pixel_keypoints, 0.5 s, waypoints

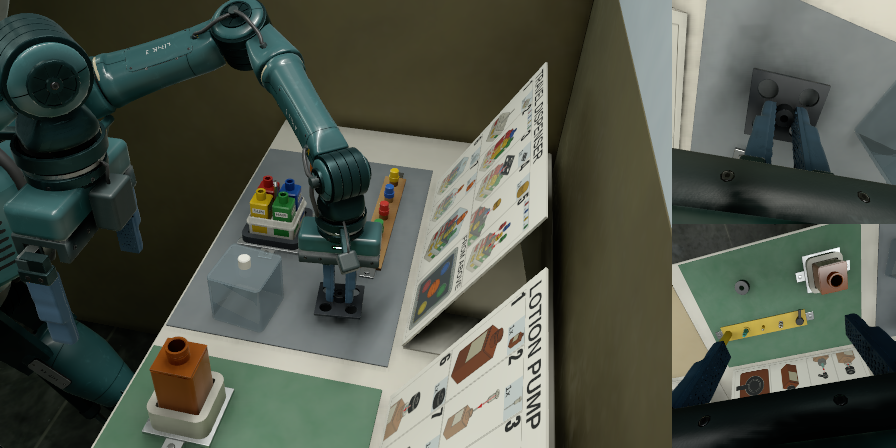R -213 52 619, -1 78 62, 23 -60 76, 110. L 6 100 1012, 0 78 62, -99 -8 9, 17. Base. Camera 743, 1 -79 -62

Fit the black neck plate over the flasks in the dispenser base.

R233418500 L452338552445438548463442547 B500500500
